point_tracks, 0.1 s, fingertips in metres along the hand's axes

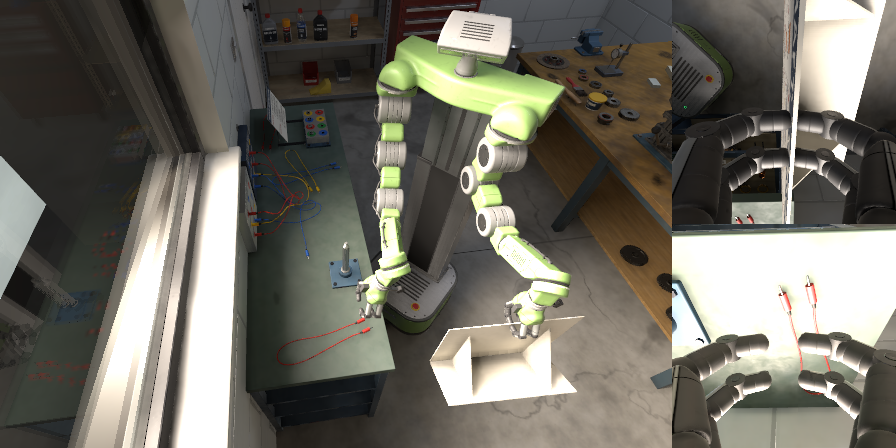R 94 277 1230, -30 63 72, 14 77 -62, 22, tips 18 -19 131, 18 19 130, -18 20 130, -18 -19 130. L 551 310 1123, 1 63 77, 10 77 -63, 0, tips 18 13 129, 18 -2 128, -18 -2 128, -18 13 129. Base. Camera 1250, -1 -63 -78
0: (376.4, 287.3, 1.144)
1: (361.8, 299.5, 1.243)
2: (364.1, 310.9, 1.217)
3 thumb: (0.018, -0.019, 0.131)
4 index: (0.018, 0.019, 0.130)
5 middle: (-0.018, 0.020, 0.130)
6 ring: (-0.018, -0.019, 0.130)
10: (529.7, 305.6, 1.030)
11: (515.3, 326.5, 1.117)
12: (512.7, 320.4, 1.130)
13 thumb: (0.018, 0.013, 0.129)
14 index: (0.018, -0.002, 0.128)
15 middle: (-0.018, -0.002, 0.128)
16 ring: (-0.018, 0.013, 0.129)
base: (0.000, 0.000, 0.000)

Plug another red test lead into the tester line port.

0: (375.8, 290.6, 1.162)
1: (361.5, 302.4, 1.261)
2: (363.8, 313.7, 1.235)
4 index: (0.018, 0.020, 0.130)
10: (526.7, 308.7, 1.047)
11: (512.8, 329.2, 1.134)
12: (510.2, 323.2, 1.146)
13 thumb: (0.018, 0.003, 0.123)
14 index: (0.018, 0.014, 0.115)
15 middle: (-0.018, 0.015, 0.114)
16 ring: (-0.018, -0.005, 0.117)
